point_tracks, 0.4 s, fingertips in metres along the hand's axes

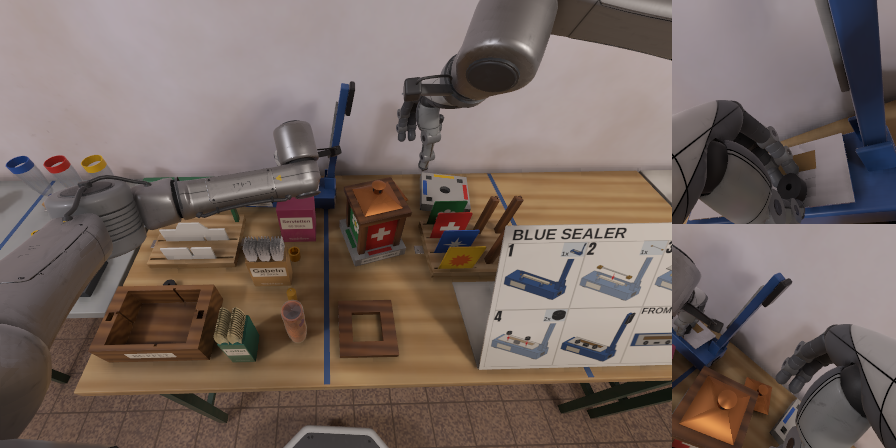R 136 -133 538, 0 63 77, -15 -77 63, 64, tips 12 11 134, 26 91 135, 7 91 136, -11 43 71. L -103 -108 826, -1 63 77, 36 72 -59, 21, tips 15 -32 135, 26 -70 136, 7 -68 136, -11 -43 71. Base. Head 2 50. Camera 654, 0 -64 -77
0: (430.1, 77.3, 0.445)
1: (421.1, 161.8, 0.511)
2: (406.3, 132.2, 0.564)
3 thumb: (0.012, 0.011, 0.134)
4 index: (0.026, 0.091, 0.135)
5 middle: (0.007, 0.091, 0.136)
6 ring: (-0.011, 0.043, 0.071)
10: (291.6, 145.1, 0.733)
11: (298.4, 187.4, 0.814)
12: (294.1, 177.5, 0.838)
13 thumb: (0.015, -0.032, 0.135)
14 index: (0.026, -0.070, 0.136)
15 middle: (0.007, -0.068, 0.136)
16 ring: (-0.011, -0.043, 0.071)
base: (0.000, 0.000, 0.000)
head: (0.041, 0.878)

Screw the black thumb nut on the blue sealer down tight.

0: (429.6, 77.0, 0.445)
1: (420.8, 161.6, 0.511)
2: (406.0, 131.9, 0.564)
3 thumb: (0.012, 0.010, 0.134)
6 ring: (-0.011, 0.043, 0.070)
10: (291.0, 145.2, 0.734)
11: (293.8, 185.3, 0.820)
12: (298.0, 179.9, 0.833)
13 thumb: (0.018, -0.056, 0.127)
14 index: (0.024, -0.056, 0.132)
15 middle: (0.006, -0.059, 0.131)
16 ring: (-0.011, -0.043, 0.066)
